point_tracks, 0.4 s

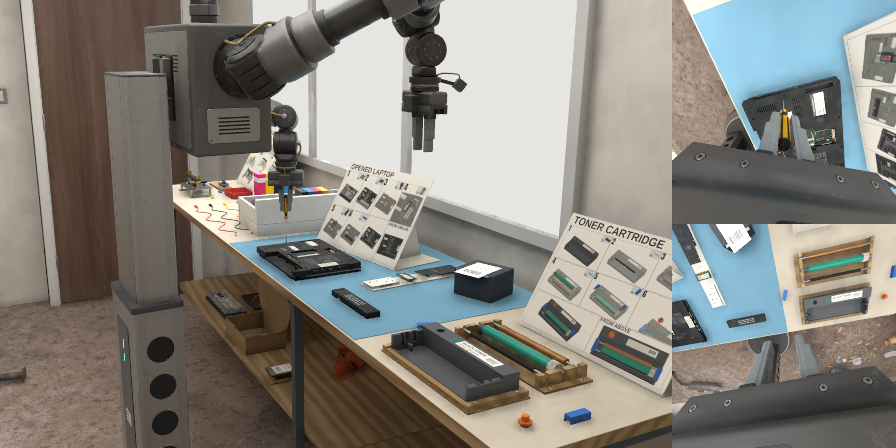R 195 -176 1617, 0 97 24, 48 21 -85, 30. L -161 -54 2323, -1 97 24, 100 2 -3, 14. Base. Camera 1457, 0 -97 -24
0: (423.5, 90.3, 1.588)
1: (415.5, 143.3, 1.638)
2: (428.4, 145.9, 1.596)
10: (284.7, 169.5, 2.294)
11: (290.2, 206.4, 2.323)
12: (279.8, 206.2, 2.324)
base: (0.000, 0.000, 0.000)

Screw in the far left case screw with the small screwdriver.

0: (423.2, 90.3, 1.588)
1: (415.3, 143.4, 1.638)
2: (428.2, 146.0, 1.596)
10: (284.1, 170.3, 2.294)
11: (287.8, 207.2, 2.323)
12: (281.6, 207.1, 2.324)
